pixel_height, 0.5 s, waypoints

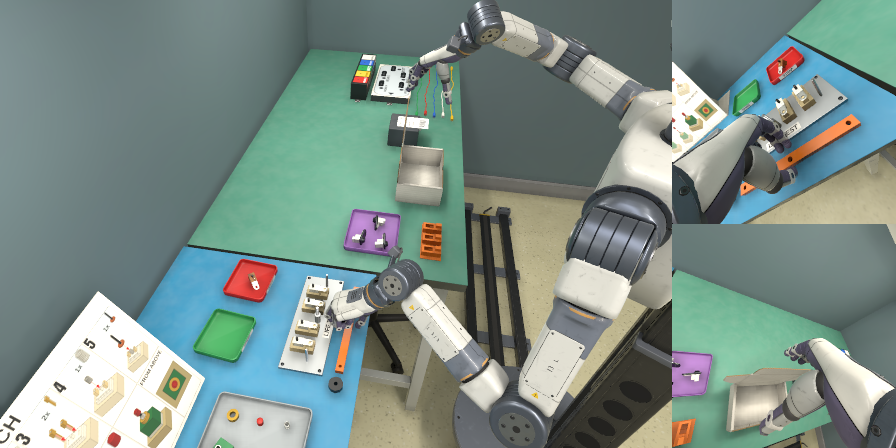R 246 512 1074, 0 100 0, -76 0 66, 96, tips 15 -12 123, 21 106 124, 4 106 125, -13 107 122, -28 104 102. L 34 862 602, 0 100 0, 98 0 -20, 29, tips 15 -25 124, 24 -69 125, 7 -69 125, -10 -40 66, -21 -39 60. Camera 886, 0 67 74, 100 0 0

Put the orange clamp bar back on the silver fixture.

R428092373 L348324014500500500492t500496500i500505500m500505500r499500500l500500499
